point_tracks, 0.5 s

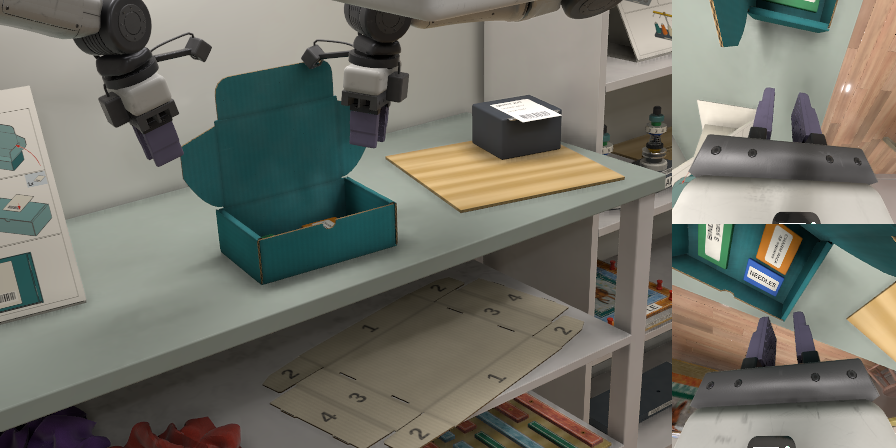R 45 -126 1436, -6 92 38, 38 -33 86, 24. L -224 -97 1311, 27 83 49, 49 32 -81, 24. Base. Camera 603, -5 -92 -39
0: (373.8, 49.6, 1.391)
1: (361.5, 137.7, 1.417)
2: (372.5, 129.6, 1.455)
10: (126.3, 63.4, 1.253)
11: (167.3, 152.2, 1.294)
12: (155.4, 143.4, 1.329)
base: (0.000, 0.000, 0.000)

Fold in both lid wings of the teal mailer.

0: (399.8, 16.2, 1.407)
1: (387.9, 104.3, 1.428)
2: (387.4, 97.0, 1.470)
10: (129.1, 54.4, 1.258)
11: (169.9, 143.1, 1.299)
12: (157.9, 134.6, 1.334)
